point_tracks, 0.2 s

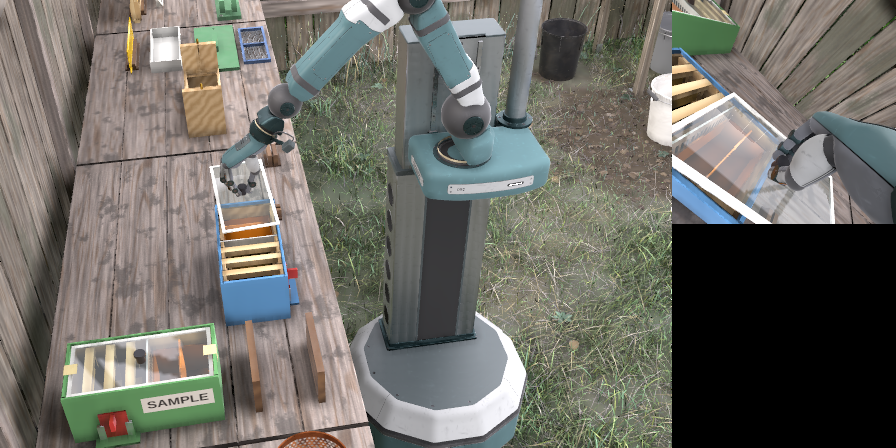R -216 -80 1813, 1 78 62, -98 13 -15, 10, tips 15 32 125, 21 56 126, 4 57 125. Base. Camera 1222, -1 -79 -62
0: (236.3, 143.8, 1.739)
1: (247.5, 187.2, 1.815)
2: (234.6, 188.8, 1.811)
3: (0.015, 0.032, 0.125)
4: (0.021, 0.056, 0.126)
5: (0.004, 0.057, 0.125)
base: (0.000, 0.000, 0.000)

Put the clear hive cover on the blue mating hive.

0: (236.3, 143.8, 1.738)
1: (245.4, 187.4, 1.814)
2: (236.7, 188.5, 1.811)
3: (0.015, 0.039, 0.123)
4: (0.021, 0.052, 0.124)
5: (0.004, 0.055, 0.124)
base: (0.053, 0.000, 0.011)
